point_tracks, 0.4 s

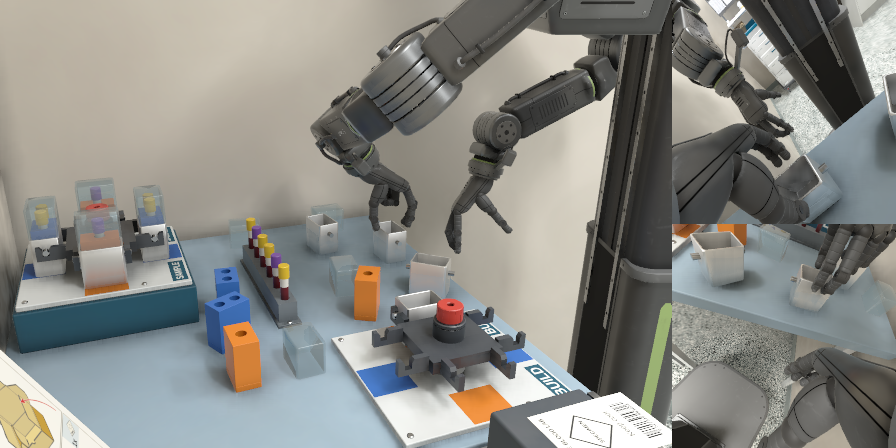R 273 27 1172, 39 91 12, -92 37 14, 81, tips 13 -10 103, 18 89 104, 3 90 105, -11 90 102, -24 88 86. L 97 -3 1116, 0 93 36, -92 14 -36, 46, tips 13 -11 105, 20 -70 105, 6 -70 105, -8 -34 55, -18 -33 49. Base. Camera 1287, 0 -93 -36
0: (457.4, 178.2, 1.159)
1: (506.6, 227.5, 1.165)
2: (455.4, 247.3, 1.179)
3: (0.013, -0.010, 0.103)
4: (0.018, 0.089, 0.104)
5: (0.003, 0.090, 0.105)
6: (-0.011, 0.090, 0.102)
7: (-0.024, 0.088, 0.086)
10: (391.8, 155.9, 1.073)
11: (372.9, 224.1, 1.104)
12: (406.1, 218.8, 1.128)
13: (0.013, -0.011, 0.105)
14: (0.020, -0.070, 0.105)
15: (0.006, -0.070, 0.105)
16: (-0.008, -0.034, 0.055)
17: (-0.018, -0.033, 0.049)
base: (0.000, 0.000, 0.000)

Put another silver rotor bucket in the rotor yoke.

10: (391.8, 161.6, 1.076)
11: (371.4, 229.6, 1.106)
12: (407.3, 223.9, 1.132)
13: (0.013, -0.007, 0.105)
14: (0.020, -0.072, 0.105)
15: (0.006, -0.072, 0.105)
16: (-0.008, -0.034, 0.056)
17: (-0.018, -0.033, 0.050)
